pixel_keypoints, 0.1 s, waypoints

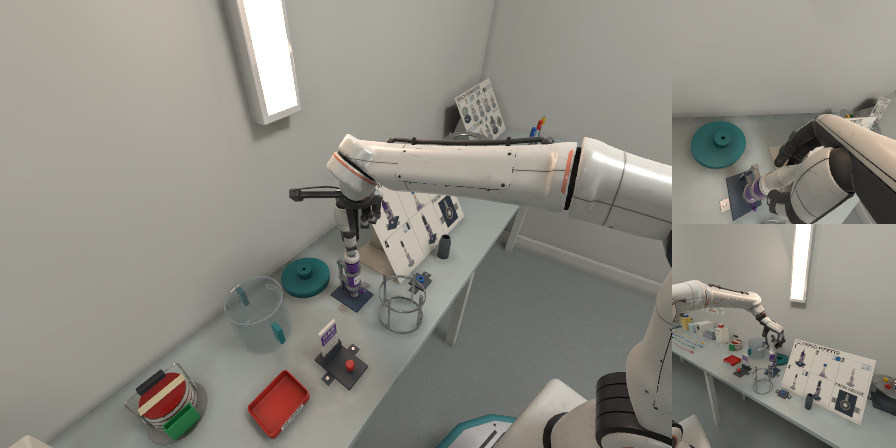R 36 44 746, 8 83 55, 1 -56 83, 36, tips 21 37 176, 34 95 178, 9 95 177, -14 57 94, -30 55 85. Base. Camera 702, -9 -79 -60

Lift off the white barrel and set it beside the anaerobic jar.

R510465493509535509516516493t500499500i501500500m500500500r500501498l500501500 B500501501
